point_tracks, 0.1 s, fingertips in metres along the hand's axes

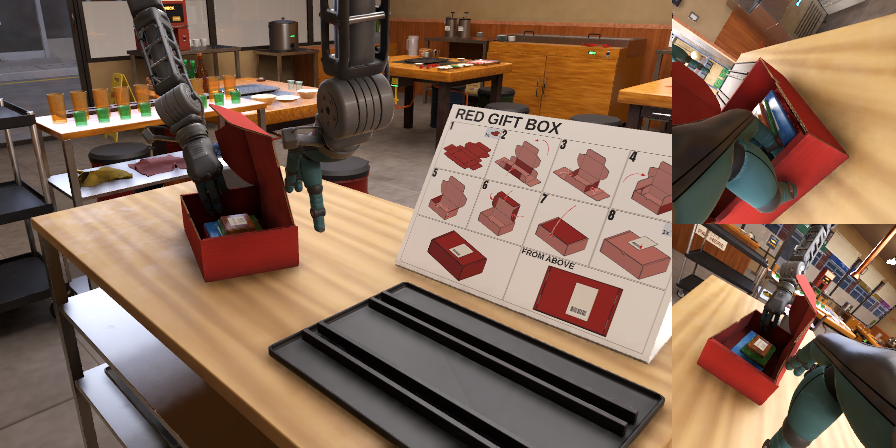R -47 -31 859, -8 84 54, -39 -52 76, 96, tips 15 -12 123, 20 106 124, 4 106 125, -13 107 122. L -250 -34 1172, 25 85 46, -37 -36 86, 3, tips 15 -34 124, 24 -52 124, 7 -52 124, -10 -43 56. Base. Camera 1262, -1 -93 -37
0: (308.1, 128.5, 0.794)
1: (318.2, 222.6, 0.815)
2: (291.3, 184.5, 0.903)
3 thumb: (0.015, -0.012, 0.123)
4 index: (0.020, 0.106, 0.124)
5 middle: (0.004, 0.106, 0.125)
6 ring: (-0.013, 0.107, 0.122)
10: (192.0, 153.5, 1.117)
11: (212.6, 204.5, 1.182)
12: (214.6, 208.3, 1.162)
13 thumb: (0.015, -0.034, 0.124)
14 index: (0.024, -0.052, 0.124)
15 middle: (0.007, -0.052, 0.124)
16 ring: (-0.010, -0.043, 0.056)
base: (0.000, 0.000, 0.000)

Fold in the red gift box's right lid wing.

0: (285.9, 134.2, 0.794)
1: (296.4, 228.1, 0.815)
2: (271.5, 189.5, 0.903)
4 index: (0.021, 0.105, 0.124)
5 middle: (0.004, 0.106, 0.126)
10: (191.9, 158.1, 1.123)
11: (212.4, 208.8, 1.187)
12: (214.1, 212.1, 1.170)
13 thumb: (0.019, -0.068, 0.108)
14 index: (0.020, -0.039, 0.118)
15 middle: (0.005, -0.038, 0.116)
